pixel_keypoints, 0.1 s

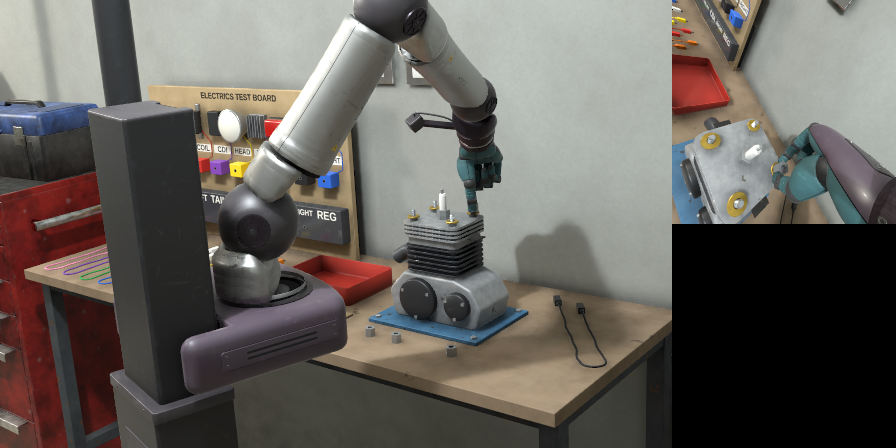R 248 -35 1723, 8 97 24, 18 -25 95, 5, tips 15 33 124, 16 60 125, 6 45 63, -10 43 56, -22 42 51. Base. Camera 1451, -7 -96 -26

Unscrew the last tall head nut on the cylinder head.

R633371498638469501633466497t502513496i503484495m500500500r500500500l501500501 B500500500
